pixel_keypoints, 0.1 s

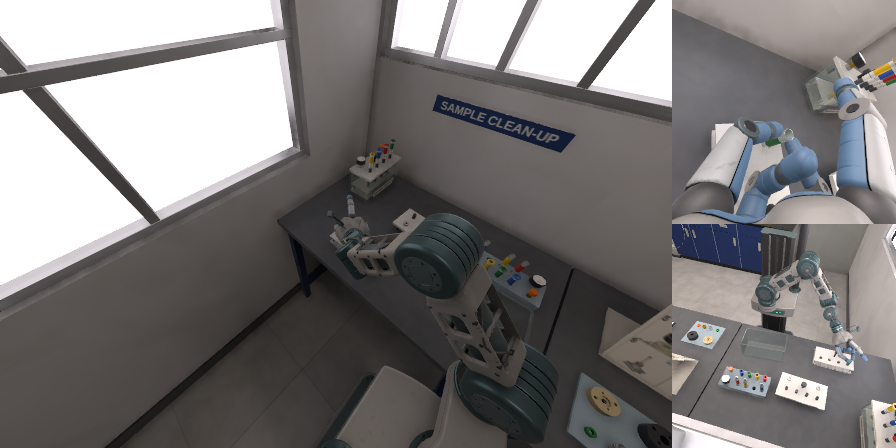R 52 -4 840, -2 -28 96, 100 -2 1, 11, tips 0 -15 159, 94 0 158, 0 15 159, 24 0 98. Base. Camera 733, 0 -65 -76

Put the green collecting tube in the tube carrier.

R516513502511498502516498502t500507497i499500499m500490496r500500500 B500500500
